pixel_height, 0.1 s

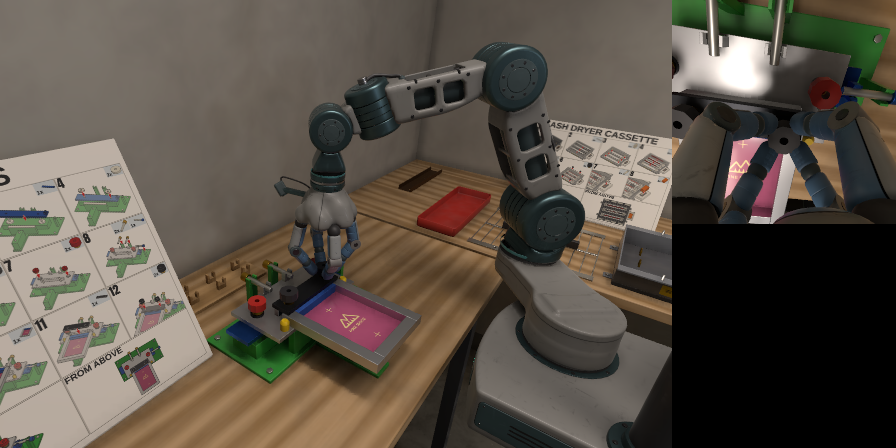R -1 425 683, 0 100 0, 95 0 31, 24, tips 0 -21 157, 21 0 156, 0 21 157, -21 0 156. Base. Camera 551, 2 44 90, 100 -5 0

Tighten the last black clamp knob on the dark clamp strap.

R323264127500499500503t500498500i502500500m500502500r498500500 B500500500
